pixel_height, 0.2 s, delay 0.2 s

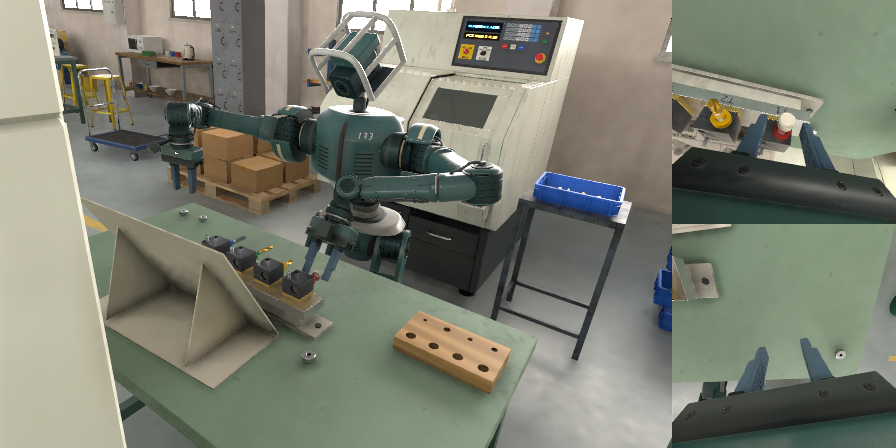R -408 463 1230, -1 100 0, -91 -1 42, 46. L -14 534 912, -33 82 -47, 82 -1 -57, 46. Base. Camera 631, 2 41 91, 100 -6 0

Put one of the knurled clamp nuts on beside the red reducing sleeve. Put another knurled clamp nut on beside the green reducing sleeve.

R181190120501500500500 L317259136512479510500 B500500500
